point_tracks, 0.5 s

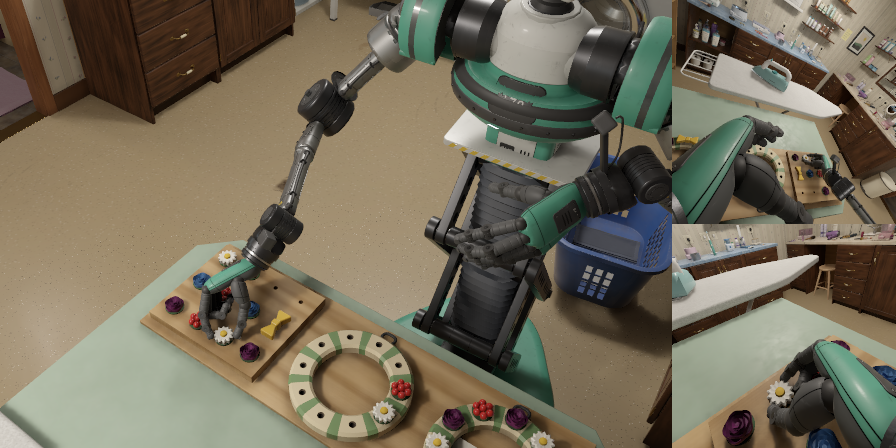R -204 195 1215, 0 100 0, -100 0 -2, 19, tips 15 22 124, 15 70 125, 7 43 74, -10 40 66, -21 40 59. L 207 -14 959, -75 -4 66, 51 -67 54, 96, tips 15 12 123, 21 -106 124, 4 -106 125, -13 -107 122, -28 -104 102. Camera 1021, 1 -73 -69
0: (222.5, 264.4, 1.214)
1: (233.3, 330.6, 1.215)
2: (211.5, 330.7, 1.214)
3: (0.015, 0.022, 0.124)
4: (0.015, 0.070, 0.125)
5: (0.007, 0.043, 0.074)
6: (-0.010, 0.040, 0.066)
7: (-0.021, 0.040, 0.059)
10: (561.0, 215.6, 0.880)
11: (495.1, 187.1, 0.990)
12: (463.0, 240.9, 0.928)
13: (0.015, 0.012, 0.123)
14: (0.021, -0.106, 0.124)
15: (0.004, -0.106, 0.125)
16: (-0.013, -0.107, 0.122)
17: (-0.028, -0.104, 0.102)

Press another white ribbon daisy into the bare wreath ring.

0: (221.5, 258.9, 1.205)
1: (227.1, 325.7, 1.205)
2: (215.9, 325.7, 1.205)
3: (0.016, 0.039, 0.121)
4: (0.017, 0.055, 0.121)
5: (0.007, 0.043, 0.069)
6: (-0.010, 0.040, 0.061)
7: (-0.020, 0.041, 0.055)
10: (560.9, 215.4, 0.880)
11: (495.0, 187.0, 0.991)
12: (462.9, 240.8, 0.928)
